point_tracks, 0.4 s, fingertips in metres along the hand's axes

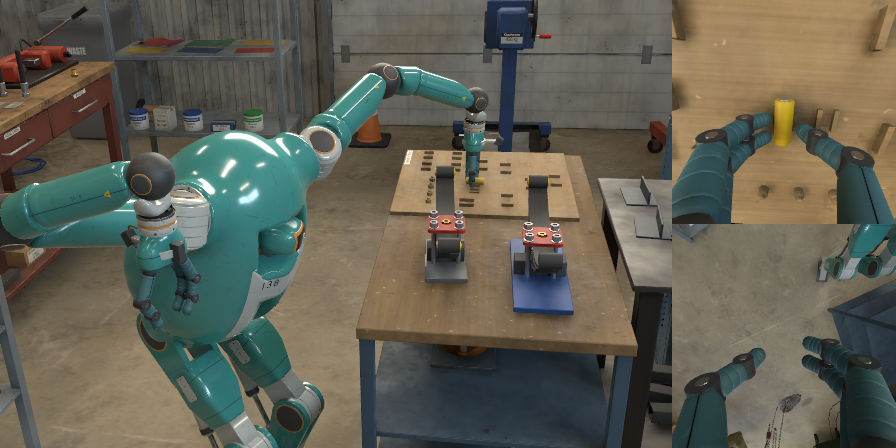R -268 142 1294, 3 91 41, 54 -37 76, 40, tips 0 -29 145, 12 28 146, -12 28 146. L 394 -131 2327, 3 90 43, -17 43 -89, 26, tips 0 22 145, 12 -22 147, -12 -21 147. Base. Camera 886, -4 -91 -41
0: (159.4, 244.2, 1.245)
1: (155.5, 319.5, 1.272)
2: (181.4, 302.7, 1.317)
3 thumb: (0.000, -0.029, 0.145)
4 index: (0.012, 0.028, 0.146)
5 middle: (-0.012, 0.028, 0.146)
10: (472.7, 138.5, 2.275)
11: (470.7, 180.8, 2.306)
12: (471.0, 174.7, 2.347)
13 thumb: (0.000, 0.022, 0.145)
14 index: (0.012, -0.022, 0.147)
15 middle: (-0.012, -0.021, 0.147)
base: (0.000, 0.000, 0.000)

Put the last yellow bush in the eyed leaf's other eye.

0: (159.4, 244.2, 1.245)
1: (155.4, 319.6, 1.271)
2: (181.5, 302.7, 1.318)
5 middle: (-0.012, 0.027, 0.146)
10: (472.7, 138.4, 2.275)
11: (470.8, 179.2, 2.316)
12: (470.9, 176.2, 2.337)
13 thumb: (0.000, 0.015, 0.145)
14 index: (0.012, -0.016, 0.147)
15 middle: (-0.012, -0.015, 0.147)
